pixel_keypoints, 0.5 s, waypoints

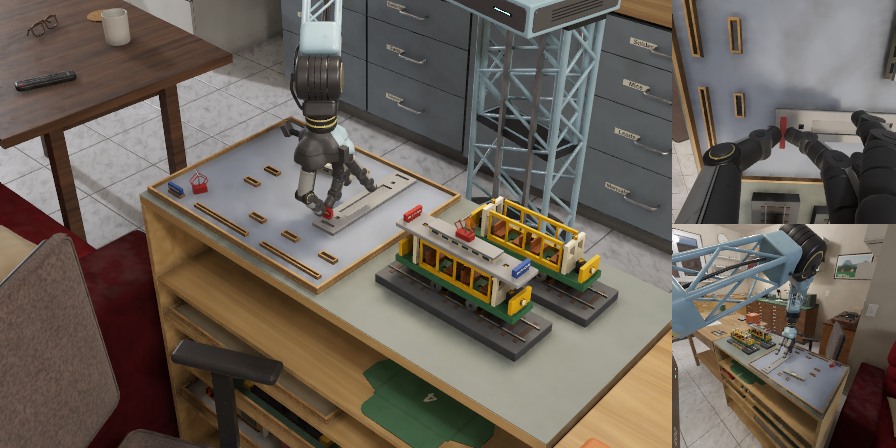R -23 -42 1867, 3 81 58, 68 -44 58, 2, tips 0 -15 175, 30 96 176, 0 10 178, -30 108 171. Camera 1957, -2 -82 -57

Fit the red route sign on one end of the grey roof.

R488396503487476503492471501t500513494i500498501m500479489r500500500
